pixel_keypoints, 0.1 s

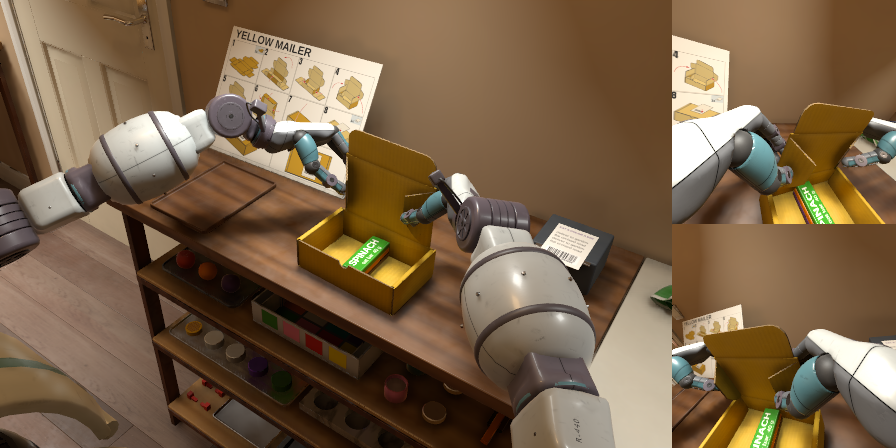R 140 -22 1125, -60 24 76, 57 -54 62, 17, tips 21 41 152, 30 79 154, 6 78 154. L 17 -81 1206, 58 82 0, -68 48 -55, 13, tips 21 -43 152, 29 -76 154, 6 -77 153. Base. Camera 1624, 1 -81 -59

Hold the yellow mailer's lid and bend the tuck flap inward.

R624454499572484506580473500t501507498i500495498m500497499 L471363496507440503514431498t501490498i500508498m500501500
